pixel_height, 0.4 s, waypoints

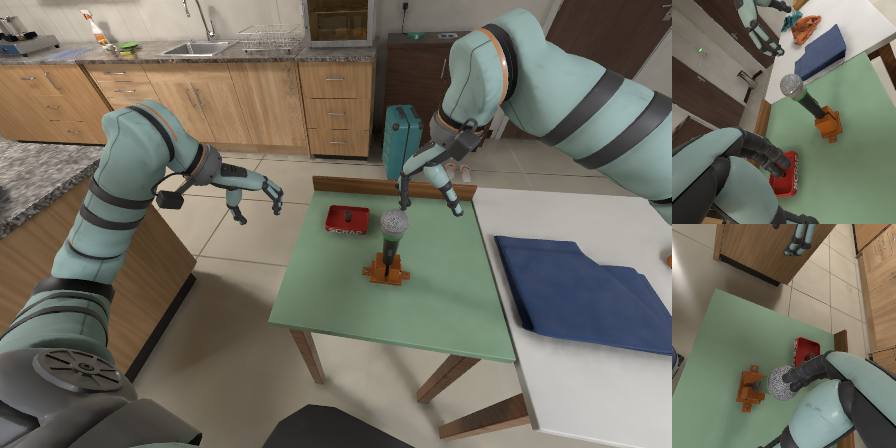R 136 286 302, 30 92 -27, -66 40 63, 80, tips 12 -7 104, 18 86 105, 4 86 106. L -161 326 340, 0 100 0, -91 0 -42, 50, tips 13 -8 104, 18 -70 105, 4 -71 105. Base. Camera 584, -4 73 69, 100 5 0

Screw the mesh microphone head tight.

R450216310498489500501t500500500i500500500m500500500 L258213258500500500499t500500500i500500500m500500500 B500500500
